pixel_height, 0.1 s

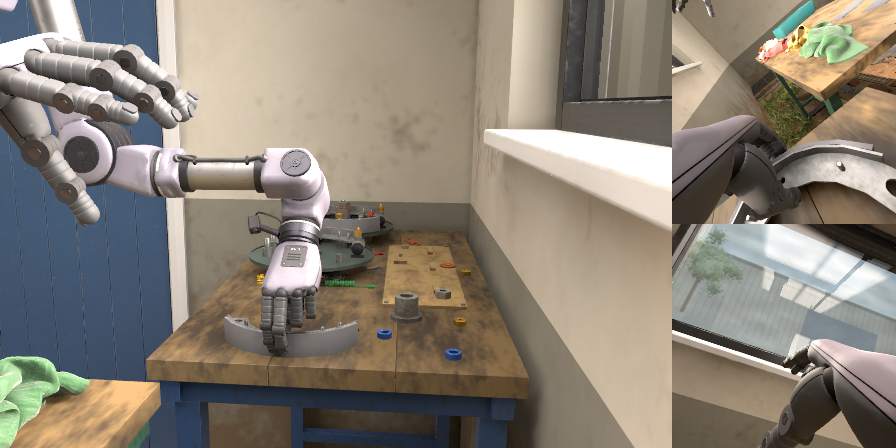R -148 36 440, 72 67 18, 69 -68 -25, 96, tips 15 -12 123, 26 105 124, 5 106 125, -16 106 122, -40 102 103. L -79 330 847, 0 100 0, 16 0 99, 33, tips 15 -22 124, 23 -70 125, 5 -71 125, -11 -40 62, -27 -38 56. Base. Camera 346, 0 19 98, 100 0 0

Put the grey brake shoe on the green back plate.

Ri500500500 L281321036500500500485t503467489i499518495m500517494r500500497l500500498 B500500500
